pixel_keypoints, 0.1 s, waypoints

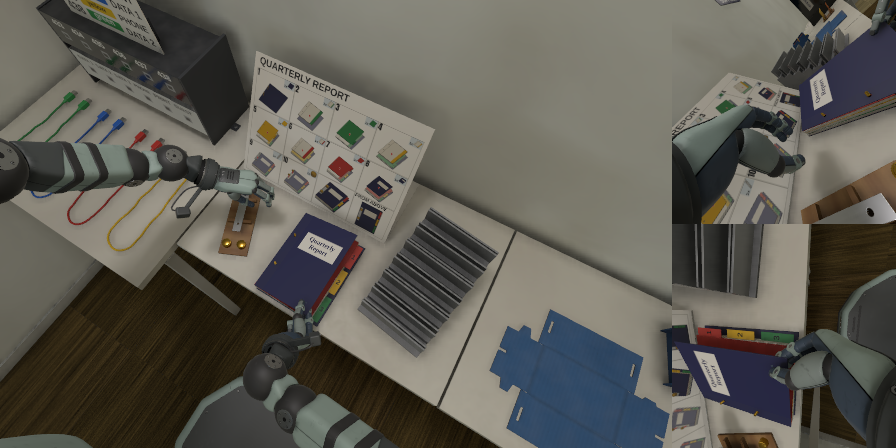R -70 171 784, 0 -75 66, 32 63 71, 0, tips 13 34 104, 20 44 106, 6 43 105, -8 36 47. L -173 -49 844, 32 41 85, -95 14 29, 30, tips 12 -18 104, 20 -61 105, 5 -61 105, -9 -34 55. Base. Camera 841, -2 -42 -91

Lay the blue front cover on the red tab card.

R462705500464617499467623499t500517493i498493496m499494497r500500500 L393425500414468499432464501t500500500i500500500m500500500r500500501 B500501500
